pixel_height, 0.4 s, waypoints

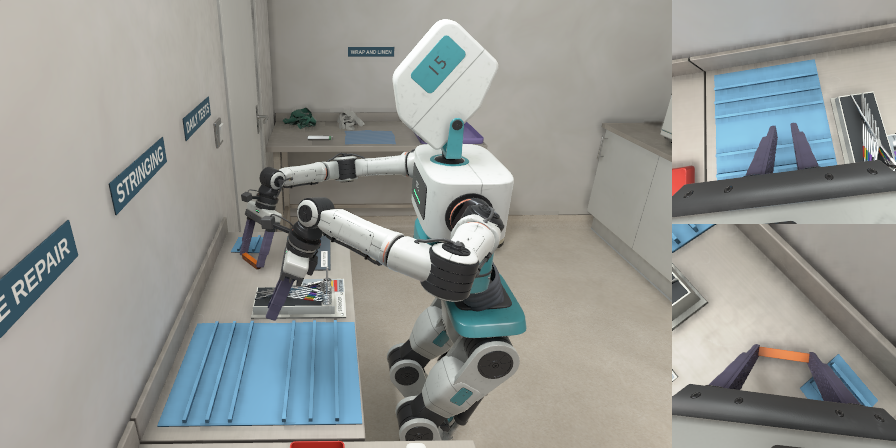R -265 757 1344, -27 93 -23, -64 0 77, 89. L -141 646 910, -39 92 0, -1 0 100, 26. Base. Camera 778, 0 43 90, 100 0 0

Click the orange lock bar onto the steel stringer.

R251246060500505500490 B500500500
